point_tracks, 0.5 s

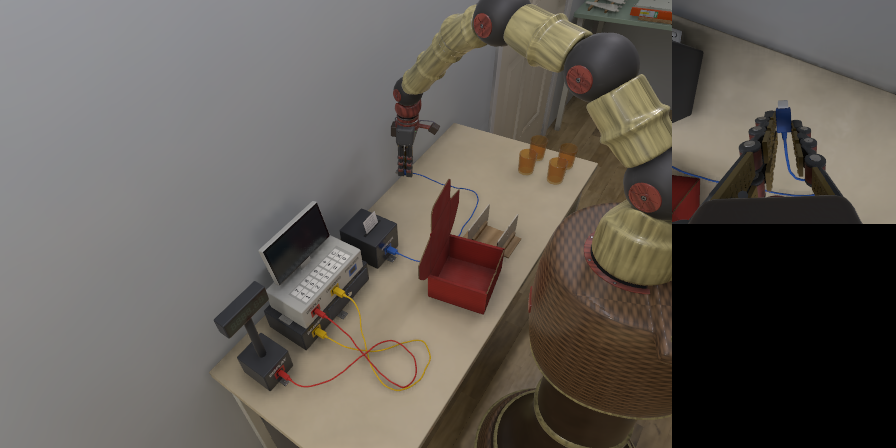R 223 -177 1555, 8 69 72, 29 -70 65, 17. Base. Camera 1954, -13 -71 -69
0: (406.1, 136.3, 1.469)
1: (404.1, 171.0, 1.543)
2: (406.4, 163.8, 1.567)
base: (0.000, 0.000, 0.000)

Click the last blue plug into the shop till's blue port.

0: (399.0, 144.4, 1.356)
1: (397.6, 179.8, 1.434)
2: (399.3, 175.5, 1.447)
